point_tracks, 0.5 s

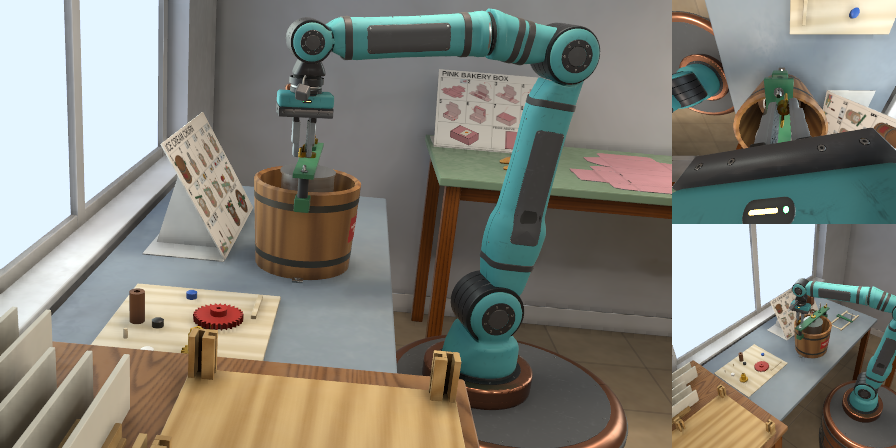R -70 -152 1556, -8 95 32, -98 -1 -20, 16. Base. Camera 645, 8 -95 -31
0: (304.8, 91.6, 1.518)
1: (309.6, 149.9, 1.560)
2: (292.5, 149.4, 1.553)
base: (0.000, 0.000, 0.000)

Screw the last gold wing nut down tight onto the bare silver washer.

0: (307.5, 97.8, 1.515)
1: (308.6, 156.0, 1.555)
2: (298.9, 155.7, 1.551)
